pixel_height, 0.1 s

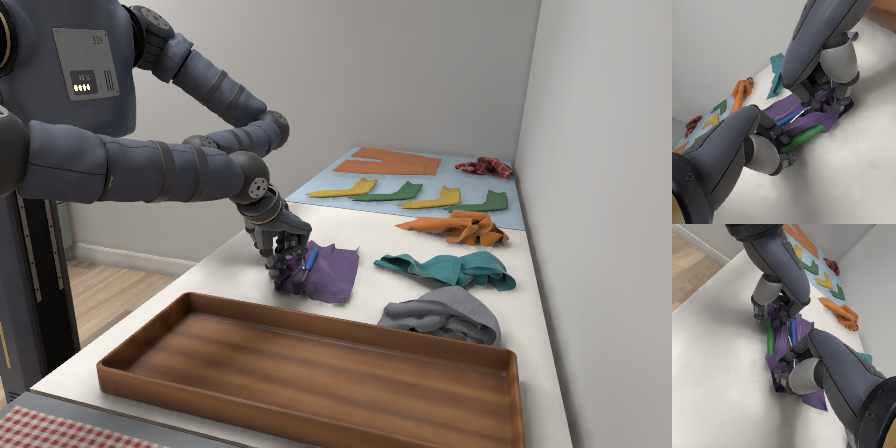R -88 371 780, 1 100 3, 44 -3 90, 0, tips 16 41 123, 16 55 124, 7 45 63, -10 43 56, -22 42 51. L -106 372 876, 18 98 0, -98 18 -1, 7, tips 15 -31 125, 16 -62 126, 6 -44 75, -10 -40 66, -22 -39 59. Base. Camera 401, 1 34 94, 100 -4 0

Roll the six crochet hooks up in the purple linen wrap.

R277269029t501512495i502487495m500500500r500500500l500500500 L275248027500500500501t500500500i500499500m500500500r500500500l500500500 B500500500
